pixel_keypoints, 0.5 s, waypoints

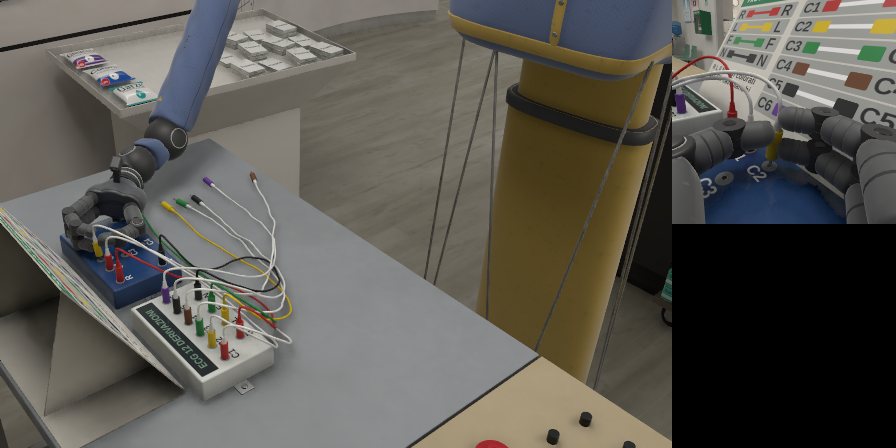R -421 29 1327, -8 56 -83, -99 -10 2, 1, tips 0 -19 160, 15 4 161, -15 5 162. Base. Camera 836, 3 -84 -54

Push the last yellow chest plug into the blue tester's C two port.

R281470503264528504255525503t500508496i500494497m500494497 B500500500
